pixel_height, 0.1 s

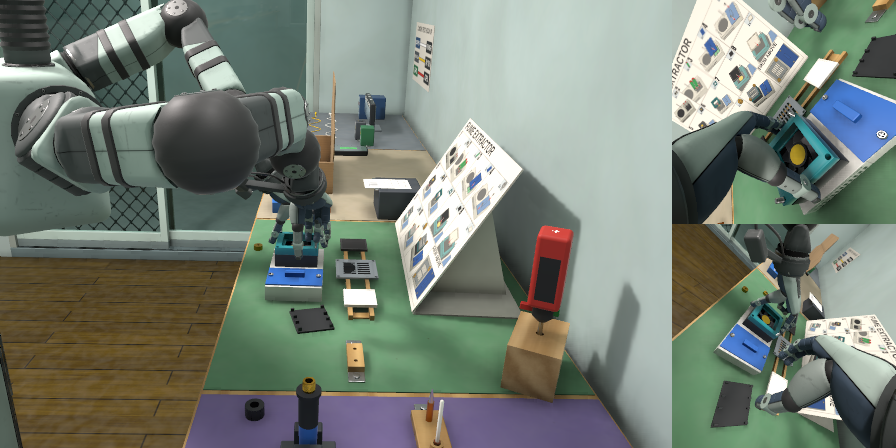R -37 364 843, 0 100 1, 27 -1 96, 57, tips 13 5 105, 20 74 105, 6 74 105, -8 34 55. L -58 426 1003, -2 100 5, -100 -2 0, 81, tips 13 11 103, 20 -89 104, 5 -90 105, -8 -34 55. Base. Camera 495, 1 36 93, 100 -3 0

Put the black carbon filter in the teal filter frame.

R305242131500500500501t500500500i501500500m500500500r500500499 L298236075500500500499t500499500i500500500m500500500r500500500 B500500500
